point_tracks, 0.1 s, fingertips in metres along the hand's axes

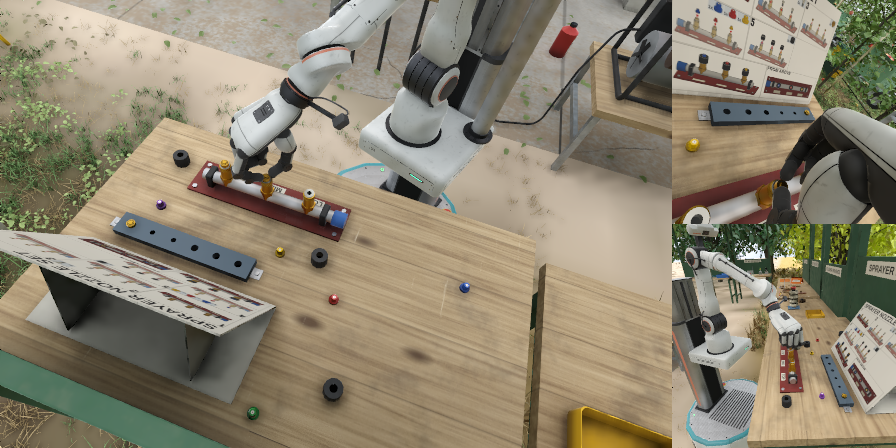R -155 -101 863, -9 55 83, -90 31 -30, 2, tips 24 48 155, 26 80 157, 9 62 98, -14 58 87, -31 57 79. Camera 767, 9 -55 -83
0: (260.1, 136.8, 0.763)
1: (268.4, 175.5, 0.866)
2: (258.9, 178.2, 0.859)
3 thumb: (0.024, 0.048, 0.155)
4 index: (0.026, 0.080, 0.157)
5 middle: (0.009, 0.062, 0.098)
6 ring: (-0.014, 0.058, 0.087)
7 little: (-0.031, 0.057, 0.079)

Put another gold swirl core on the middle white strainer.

0: (260.1, 136.8, 0.763)
1: (268.7, 175.4, 0.866)
2: (258.6, 178.3, 0.859)
3 thumb: (0.024, 0.047, 0.155)
4 index: (0.026, 0.081, 0.157)
7 little: (-0.030, 0.057, 0.078)
